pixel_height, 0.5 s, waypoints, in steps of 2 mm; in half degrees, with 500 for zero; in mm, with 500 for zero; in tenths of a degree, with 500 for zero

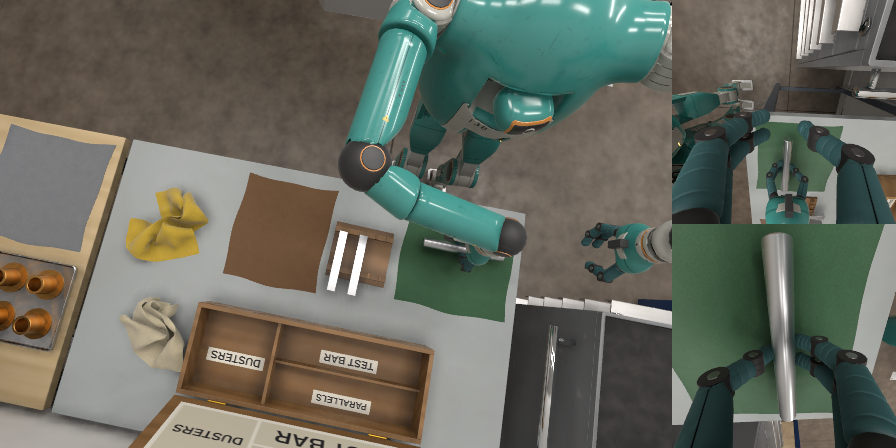R 319 924 93, 0 100 0, 20 -1 98, 19, tips 0 -18 144, 12 17 146, -12 18 146. L 537 776 68, 0 100 0, -19 0 -98, 30, tips 0 24 146, 12 -23 147, -12 -23 147. Base. Camera 1804, 0 99 17, 100 0 0

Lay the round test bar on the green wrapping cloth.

R460248439500500500485t500523489i500480492m500481492 L592253514500500500501t500500500i500500500m500500500
